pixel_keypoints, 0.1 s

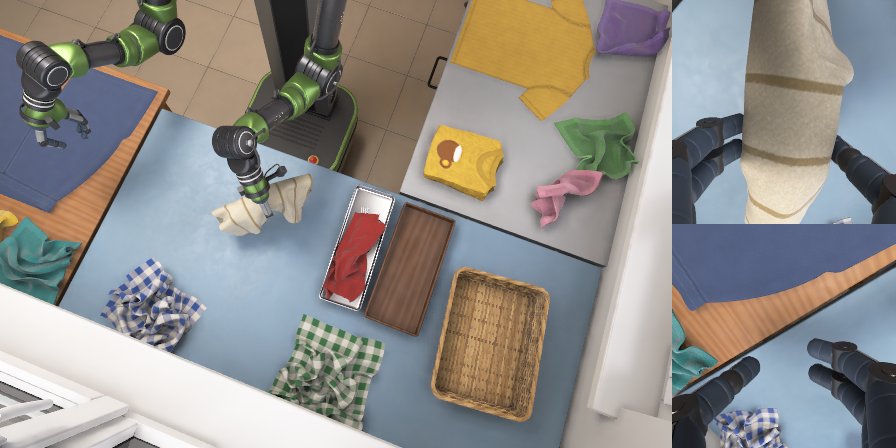R -679 -222 1111, -4 31 95, 75 -62 24, 39, tips 0 -29 146, 12 27 147, -12 27 147. L -198 -67 1165, -1 23 97, 43 88 -21, 61, tips 0 40 146, 12 -37 147, -12 -38 147. Base. Camera 1268, 1 -23 -97

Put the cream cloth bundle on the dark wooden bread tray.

R208331500225381499247359501i500499500m500499500 L436450493448485495435455492t500490499i500507499m500508499 B500500500
